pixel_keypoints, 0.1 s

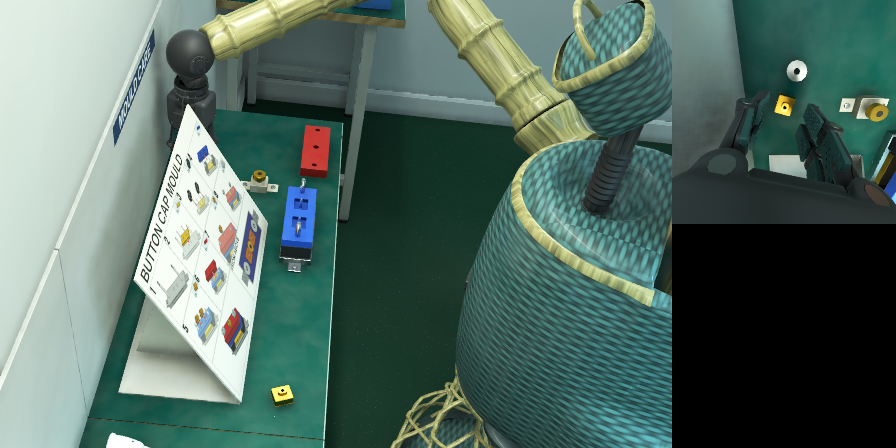R -285 -137 1644, -9 74 67, 94 28 -17, 47. Camera 1099, 10 -73 -67

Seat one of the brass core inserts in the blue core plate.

R357328505343395505374410505
